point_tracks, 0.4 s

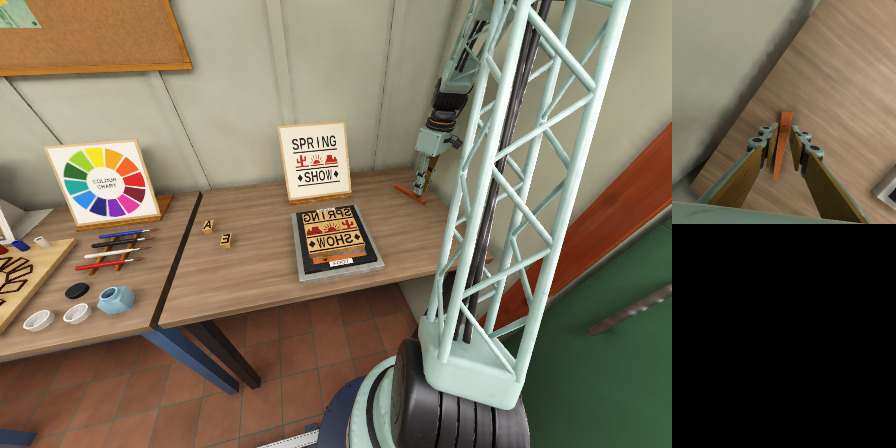R 348 -151 924, 0 73 68, -75 45 -48, 25. Base. Head -29 43. Camera 584, 0 -73 -68
0: (428.6, 158.8, 0.842)
1: (423.4, 183.9, 0.935)
2: (417.2, 188.0, 0.913)
base: (0.000, 0.000, 0.000)
head: (-0.514, 0.750)

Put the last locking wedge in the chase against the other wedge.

0: (427.6, 163.0, 0.855)
1: (422.5, 187.4, 0.947)
2: (416.5, 191.5, 0.926)
head: (-0.512, 0.751)
